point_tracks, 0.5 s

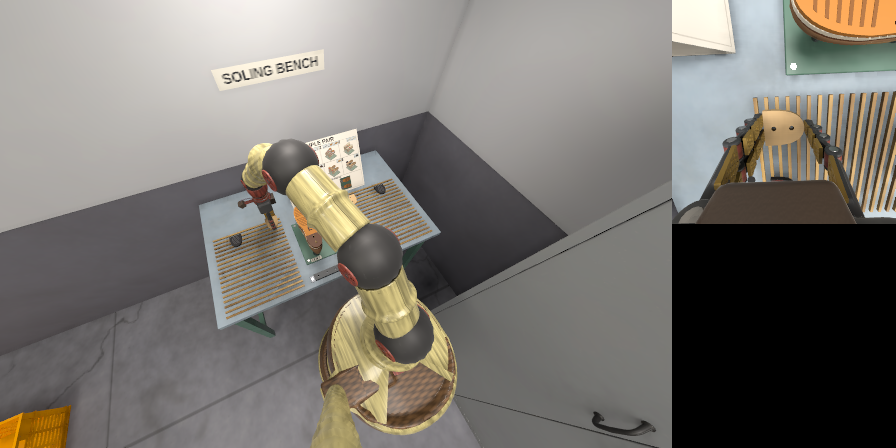R -297 -15 1036, -1 53 85, 41 78 -48, 60. Base. Camera 956, 1 -53 -85
0: (263.9, 204.2, 0.934)
1: (268.4, 213.1, 1.055)
2: (273.1, 226.5, 1.017)
base: (0.000, 0.000, 0.000)

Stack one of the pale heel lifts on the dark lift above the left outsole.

0: (277.5, 202.8, 0.844)
1: (281.0, 213.4, 0.964)
2: (286.3, 227.0, 0.928)
